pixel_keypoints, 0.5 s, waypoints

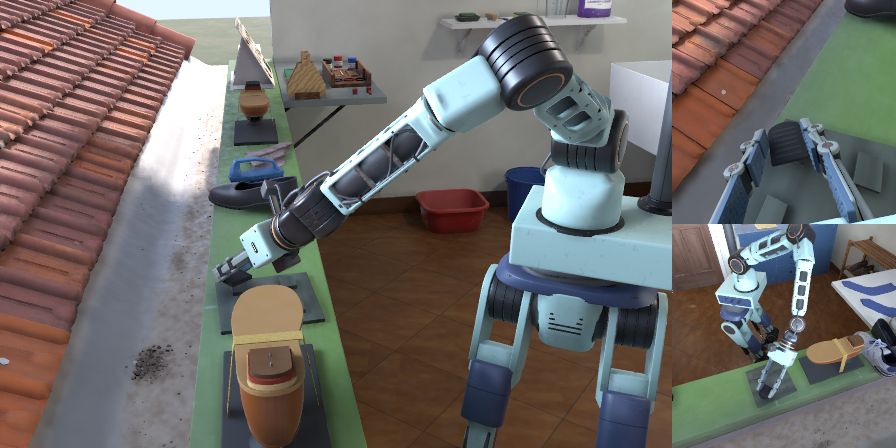R -180 77 1225, -56 35 75, 69 -29 66, 44. Base. Camera 609, -2 -92 -39

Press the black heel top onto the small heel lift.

R399500422340570381352547392 B500500500
